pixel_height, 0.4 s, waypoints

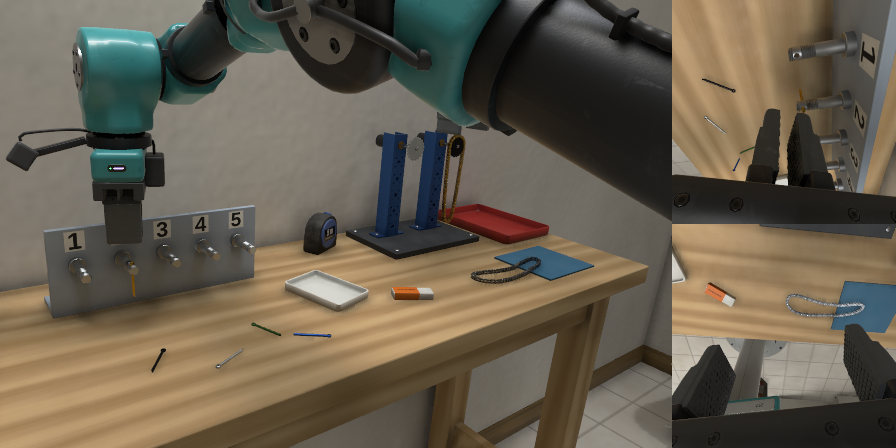R 213 94 888, 0 100 0, 62 0 78, 94. L -241 218 626, 0 100 0, -28 0 96, 11. Camera 347, 2 30 96, 100 -6 0

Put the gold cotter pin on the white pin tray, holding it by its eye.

R466122254500500500500 L122235115500487500500
